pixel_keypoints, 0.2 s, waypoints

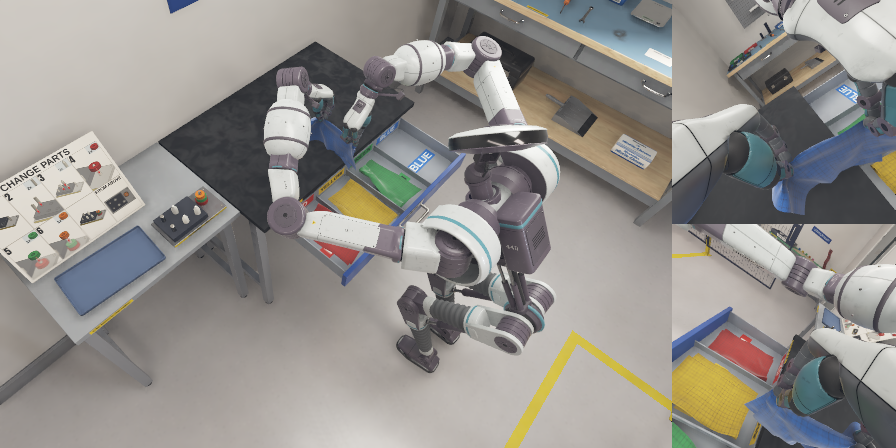R 66 -299 1578, -8 53 84, -66 61 -45, 0, tips 19 51 153, 30 61 154, 5 61 154. L -57 -395 1628, -6 53 85, -66 62 -43, 0, tips 25 -57 152, 30 -75 152, 6 -61 155. Base. Camera 2158, 7 -54 -84

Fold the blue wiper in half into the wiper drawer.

R531336504529371503526375503t506531487i498480491m501490495 L495300503492340503496336503t500474488i499512496m500510495 B500500500
